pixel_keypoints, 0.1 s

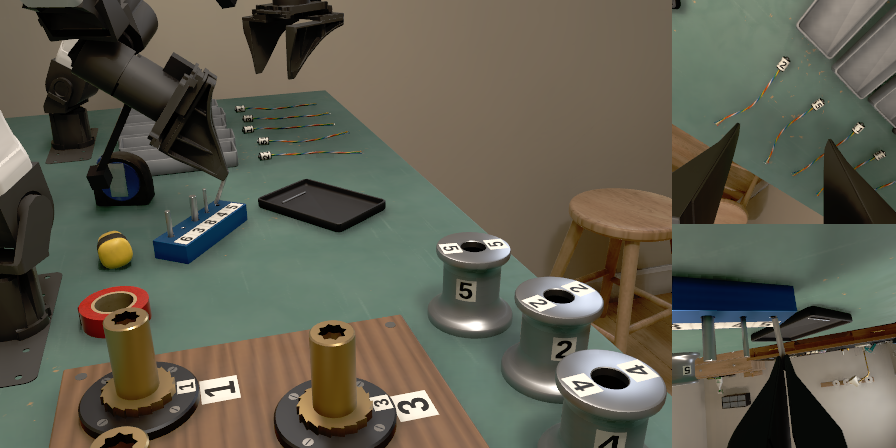R -142 -63 813, 82 48 30, -12 -37 92, 4. L -94 -236 1030, 5 91 40, -70 -26 67, 75. Camera 329, -3 -92 -40

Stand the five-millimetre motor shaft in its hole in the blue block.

R293346502384428503383421498 L430146500419263500458272500
